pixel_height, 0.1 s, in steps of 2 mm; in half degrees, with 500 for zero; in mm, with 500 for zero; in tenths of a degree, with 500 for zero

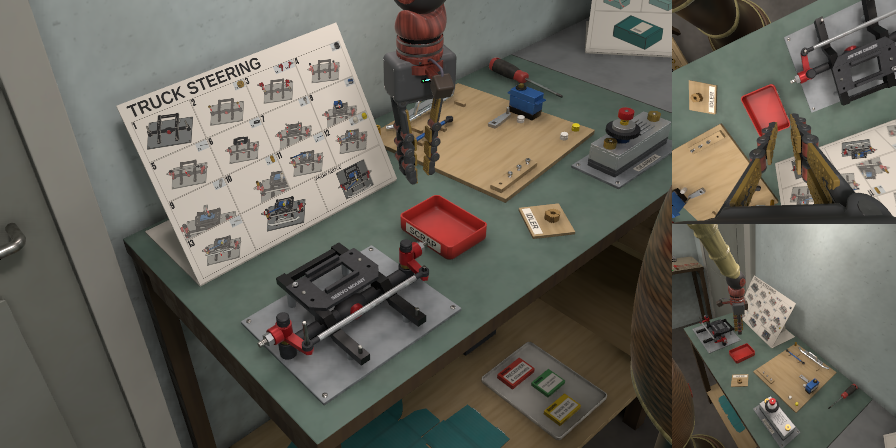R 84 590 906, -1 100 -1, -95 -1 -32, 21. Base. Camera 1621, -4 61 79, 100 7 0

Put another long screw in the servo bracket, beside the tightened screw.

R443149515501502499500 B500500500
